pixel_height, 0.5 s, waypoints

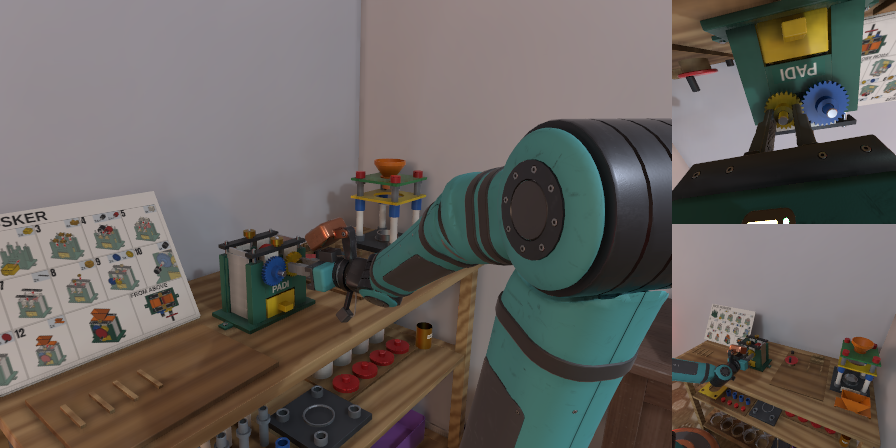R -78 343 943, -76 11 64, -64 5 -76, 24. Base. Camera 464, 0 26 97, 100 0 0

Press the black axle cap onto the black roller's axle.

R298264121500500500510 B500500500
